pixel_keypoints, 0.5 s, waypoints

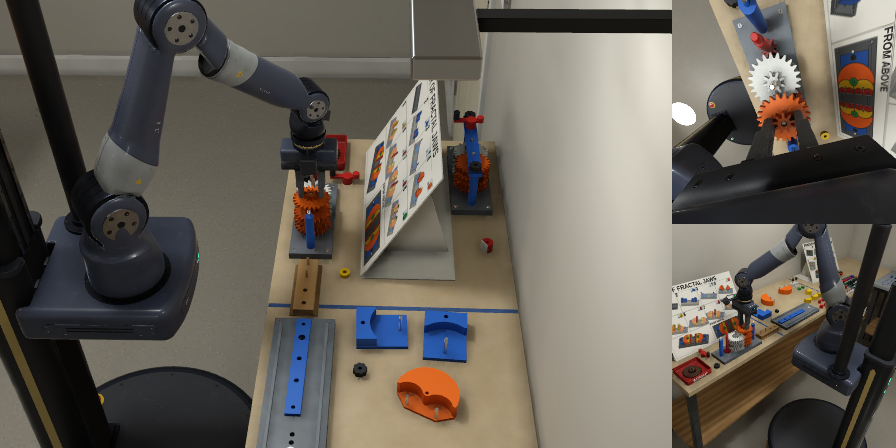R -51 -68 1735, 2 74 67, 100 1 -4, 30. Base. Camera 2022, -2 -75 -67

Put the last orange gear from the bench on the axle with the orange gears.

R472390506465458506484459506 B500500500
